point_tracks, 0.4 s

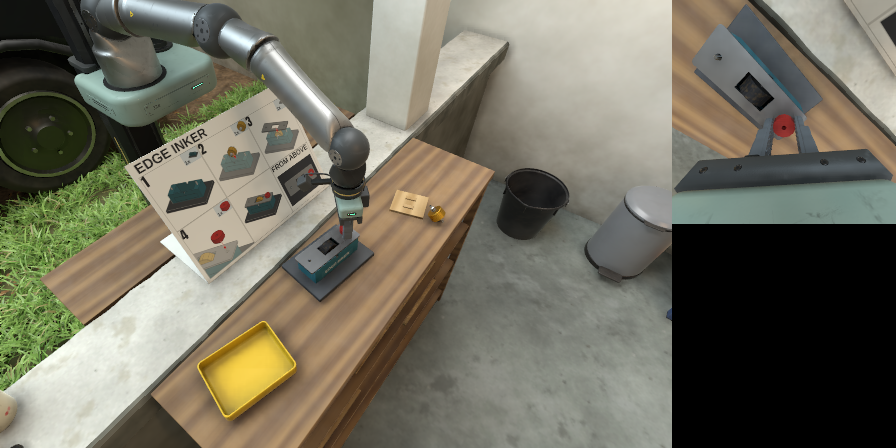R 23 9 862, 0 66 75, -14 -75 65, 28. Base. Camera 732, 0 -66 -75
0: (346.4, 188.7, 0.771)
1: (346.7, 235.0, 0.846)
2: (343.4, 219.0, 0.878)
base: (0.000, 0.000, 0.000)

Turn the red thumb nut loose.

0: (346.5, 187.9, 0.770)
1: (348.9, 228.0, 0.857)
2: (341.3, 224.5, 0.864)
